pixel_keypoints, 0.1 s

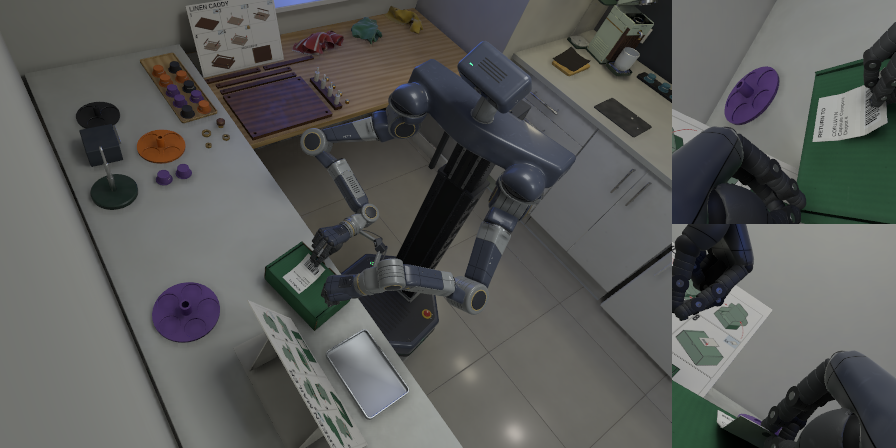R -62 116 1448, -65 75 8, -34 -19 -92, 0, tips 15 38 124, 25 49 125, 6 50 123, -10 43 56, -22 42 51. L -4 211 1332, -16 59 79, 97 23 2, 0, tips 15 -44 123, 24 -52 126, 5 -50 125, -10 -42 60, -22 -40 54. Base. Camera 1334, 16 -59 -79

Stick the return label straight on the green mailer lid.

R504511500480555500478554500t502508498i497494498m499495497r500500500l500500500 L493566515490599514483596515t499498500i499502499m500499500r500500500l500500500 B500500500
